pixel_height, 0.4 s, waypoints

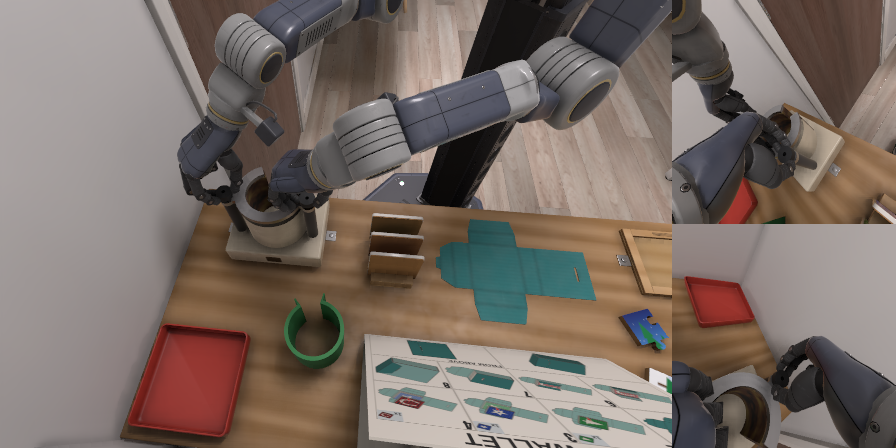R -202 470 340, 1 100 1, -87 1 -50, 20, tips 17 30 124, 23 65 125, 6 64 124, -10 41 63, -21 40 57. L -55 470 324, 1 100 0, 85 0 -52, 20, tips 15 -31 123, 21 -66 125, 4 -66 124, -13 -63 121, -28 -65 109. Base. Camera 640, -2 86 50, 100 2 0

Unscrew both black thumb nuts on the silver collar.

R223190170499406500484t499519494i499491498m500491497r500500496l500500498 L306196170499413500485t502483495i499512497m501506499r500502500l500502500 B500500500
